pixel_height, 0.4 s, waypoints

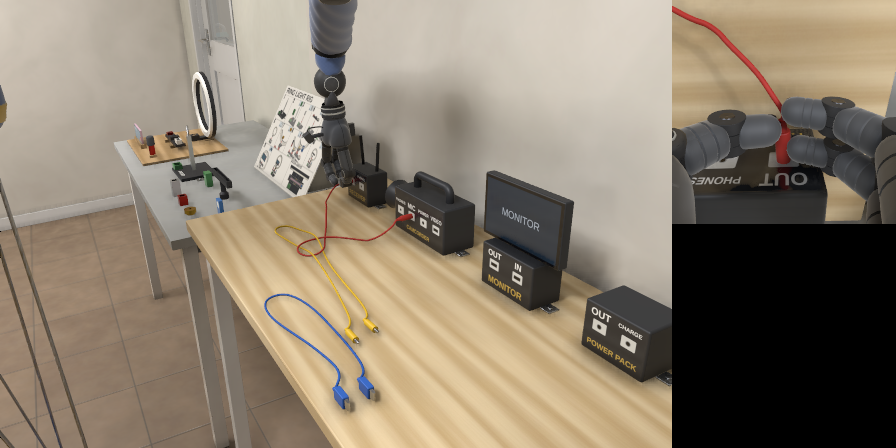R -13 510 1439, 5 100 2, -35 0 94, 2, tips 0 -14 158, 15 7 159, -15 13 160. Base. Camera 558, -2 40 92, 100 5 0

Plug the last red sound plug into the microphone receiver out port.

R340183047500500500519t500491501i500513501m500509500 B500500500
